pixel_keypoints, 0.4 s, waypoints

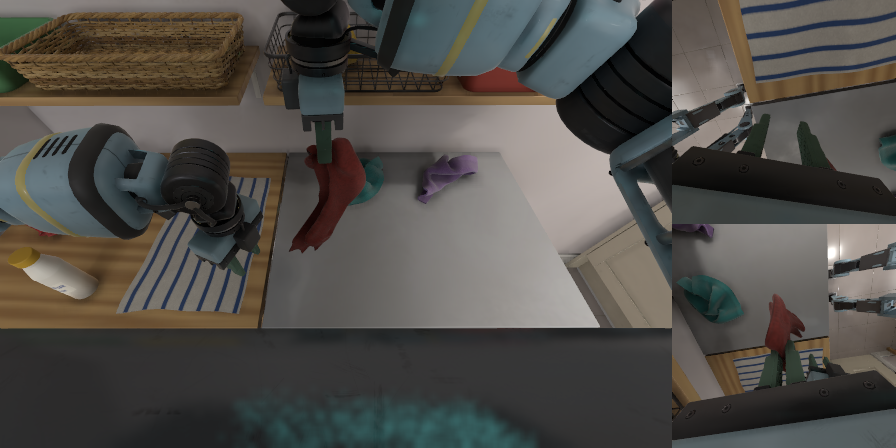R -18 -109 393, 1 59 81, 6 81 -59, 7. L -168 66 487, 0 59 81, 39 -74 54, 39. Base. Head 0 54. Camera 577, 0 -59 -81

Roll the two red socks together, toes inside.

R495162360494325397500339394 L388493500 B500500500
